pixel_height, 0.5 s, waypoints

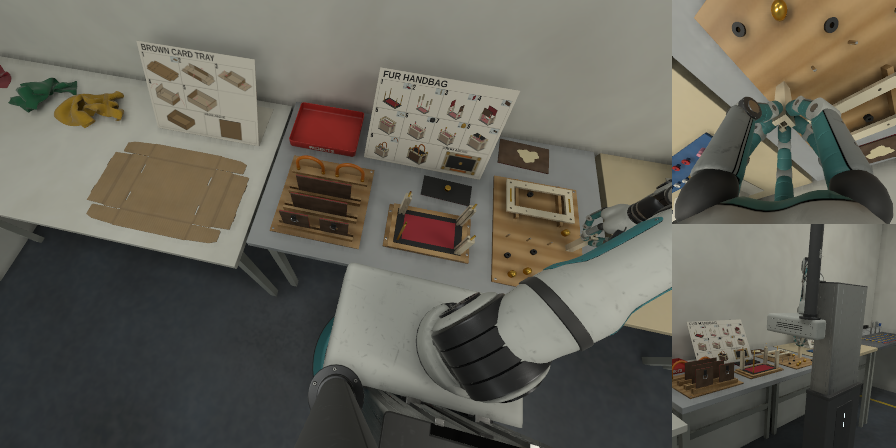R 744 834 316, 1 100 0, 21 -1 98, 18, tips 0 -16 147, 16 -5 147, 9 14 147, -9 14 146, -15 -5 146. Base. Camera 938, 0 92 39, 100 0 0

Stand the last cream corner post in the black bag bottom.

R602229155500500500485t500513493i483505490m493485492r507487492l513503492
